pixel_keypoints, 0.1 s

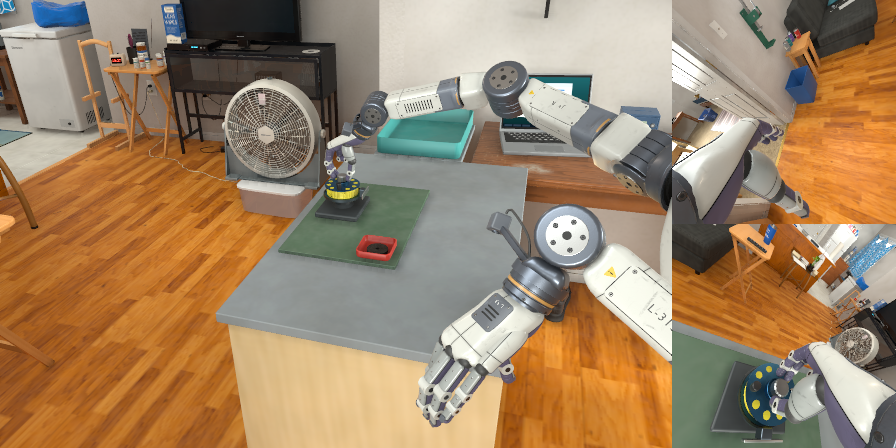R 16 -135 1543, 3 88 47, -80 -25 54, 30, tips 15 24 124, 23 69 125, 6 69 126, -10 40 66, -21 39 59. L 162 200 693, 4 88 47, 93 -20 30, 96, tips 15 12 123, 21 -106 124, 4 -106 125, -13 -107 122, -28 -104 102. Base. Camera 729, -4 -88 -47

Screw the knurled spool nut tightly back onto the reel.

R503362500513429498496422501t500500500i500501500m500499500r500500500l500500500 L638624500 B500500500
